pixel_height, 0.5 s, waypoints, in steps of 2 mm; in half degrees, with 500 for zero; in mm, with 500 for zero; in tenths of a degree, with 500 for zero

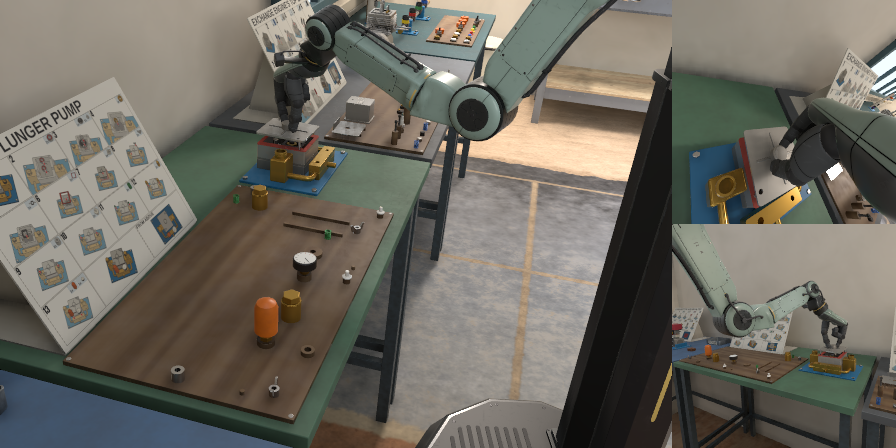R -72 548 1461, -1 100 0, -46 0 89, 12, tips 21 34 149, 21 76 150, 8 54 76, -13 52 68. Base. Camera 1458, 3 48 88, 100 -6 0

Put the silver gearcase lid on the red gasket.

R288122452500500500488t503519495i503481494m500500500r500500500 B500500500
